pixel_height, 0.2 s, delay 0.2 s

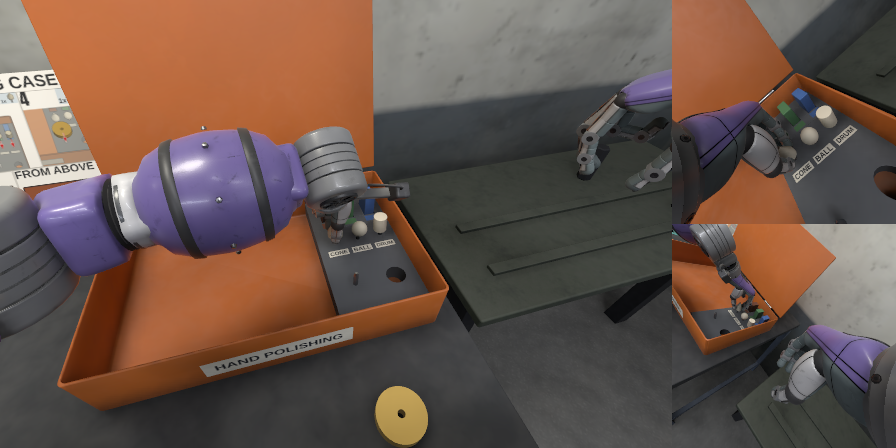R 329 210 310, 0 100 0, -65 0 76, 31, tips 15 24 125, 23 70 126, 6 69 125, -10 40 66. L -2 383 383, 0 100 0, 9 0 -100, 15, tips 15 -30 124, 23 -60 126, 6 -60 125, -10 -44 56. Base. Head -12 44. Camera 452, 0 69 72, 100 0 0

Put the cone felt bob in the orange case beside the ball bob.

R613169242500500500499t500500500i500500500m500500500r500500500 L334231063500500500485t501486496i498510496m500504498r500501500 B500500500 E500500
